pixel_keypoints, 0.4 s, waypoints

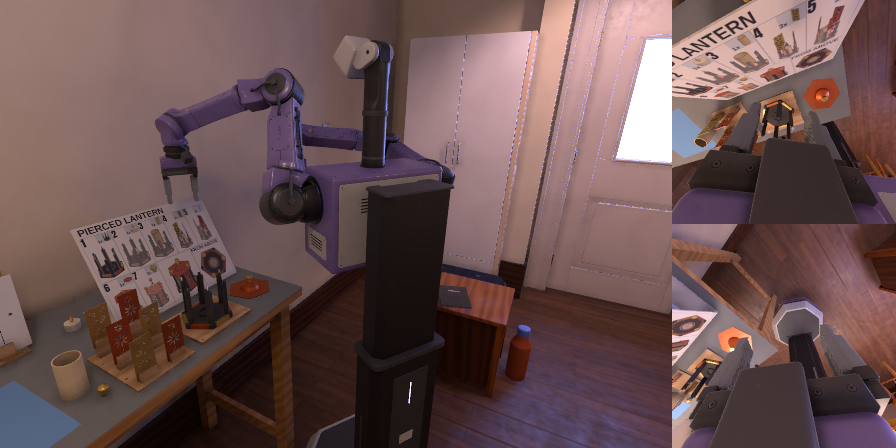R -157 -115 1349, -1 94 33, 88 -15 45, 94. L -455 -78 1103, -1 94 33, 88 -15 44, 61. Base. Camera 607, 1 -94 -33

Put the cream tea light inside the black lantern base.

R455403500 L281423384305487388274492397
